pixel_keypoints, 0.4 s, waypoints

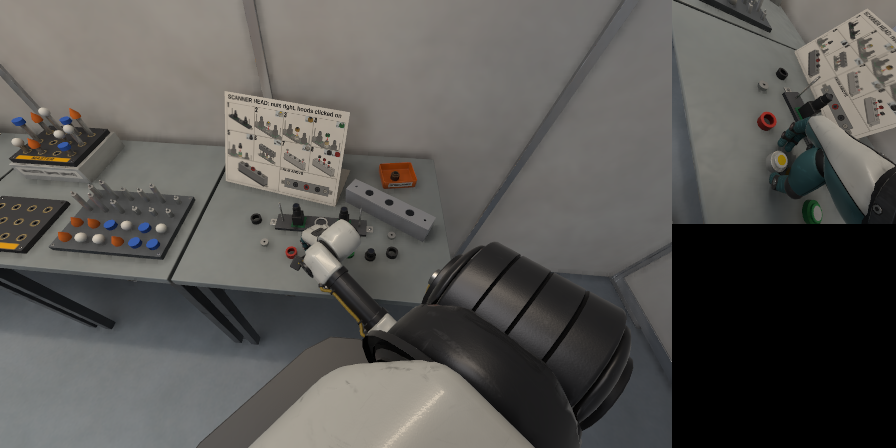R -60 90 799, 1 60 80, -56 -66 50, 41, tips 14 19 124, 24 75 125, 7 75 126, -10 40 66, -21 39 60. Base. Head -41 53. Camera 1539, 0 -60 -80

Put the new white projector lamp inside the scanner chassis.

R475511507483556509474537504t501503500i500498500m500497500l500500500 B500500500
